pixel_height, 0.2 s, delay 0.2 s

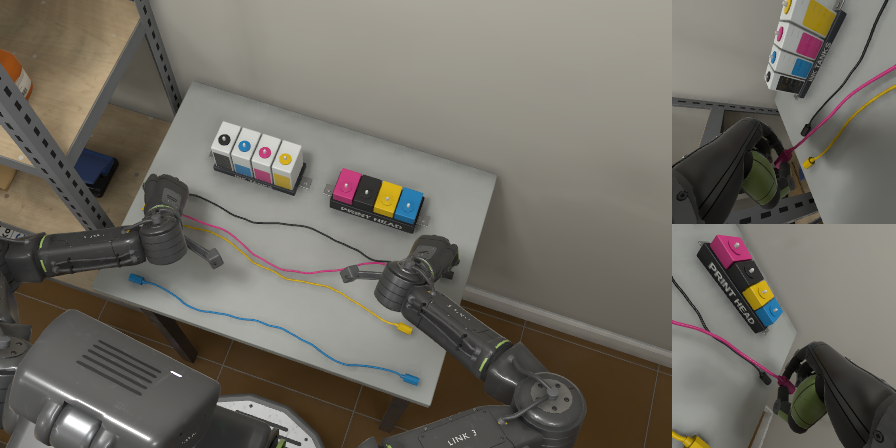R 198 1297 433, 36 93 -10, 27 0 96, 2, tips 17 34 105, 19 58 108, 6 45 62, -10 43 56, -22 42 50. L -319 1297 563, -52 83 20, -33 2 -94, 3, tips 17 -34 106, 18 -58 107, 6 -45 63, -10 -43 56, -22 -42 51. Base. Camera 1378, 1 93 38, 100 -1 0

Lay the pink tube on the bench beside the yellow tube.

R425297011500500500498t502505499i501493496m500500500r500501499l501500501 L153242012489500473497t501495497i501506497m500500500r500500500l500500499 B500500500
